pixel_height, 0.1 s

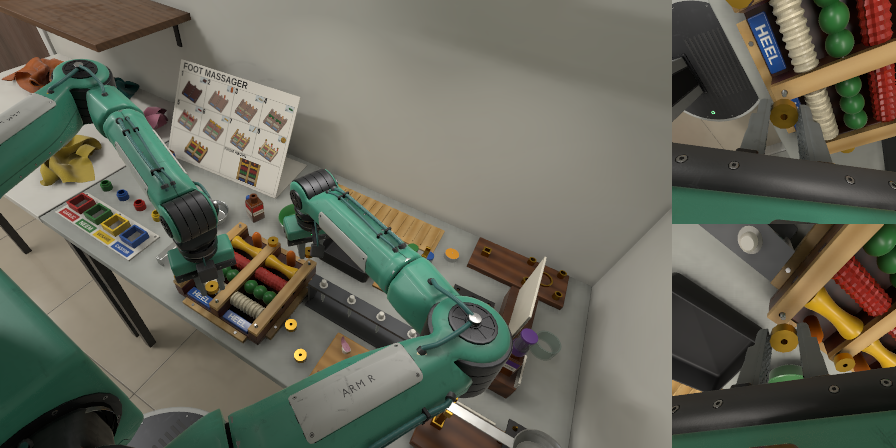R -19 678 549, -4 99 11, -95 0 -32, 26. L -216 669 438, 0 100 0, 89 0 45, 26. Base. Camera 780, 5 73 69, 100 -6 0

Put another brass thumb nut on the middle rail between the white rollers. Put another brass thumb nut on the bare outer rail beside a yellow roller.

R308255085500500500474 L211286110500500500474 B500500500
